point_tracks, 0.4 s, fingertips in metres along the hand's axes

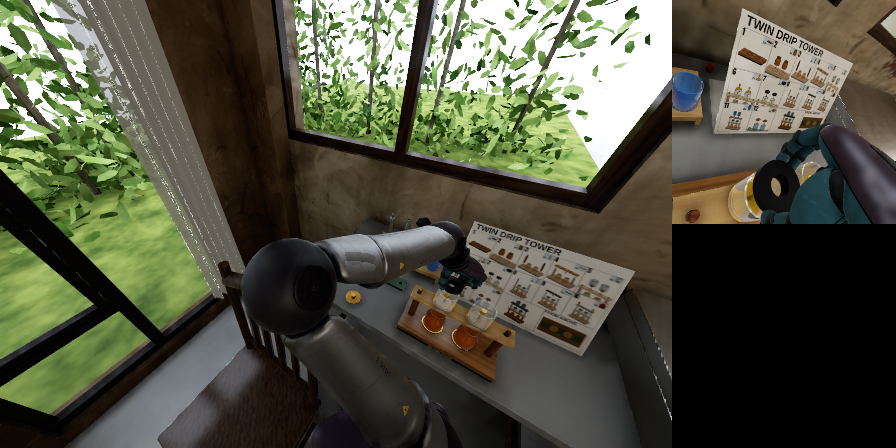R 328 166 626, 0 78 62, 96 -17 22, 49, tips 15 14 124, 24 79 125, 6 79 125, -10 43 56, -22 42 51. Base. Camera 1528, 0 -79 -62
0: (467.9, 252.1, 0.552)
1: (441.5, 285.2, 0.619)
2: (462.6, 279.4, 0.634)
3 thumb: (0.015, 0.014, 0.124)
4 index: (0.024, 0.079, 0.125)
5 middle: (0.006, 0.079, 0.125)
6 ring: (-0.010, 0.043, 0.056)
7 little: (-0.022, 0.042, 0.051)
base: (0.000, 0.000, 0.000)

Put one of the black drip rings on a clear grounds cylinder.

0: (467.4, 253.0, 0.554)
1: (443.5, 285.5, 0.621)
2: (460.0, 281.0, 0.633)
3 thumb: (0.016, 0.032, 0.121)
4 index: (0.023, 0.069, 0.124)
5 middle: (0.006, 0.069, 0.123)
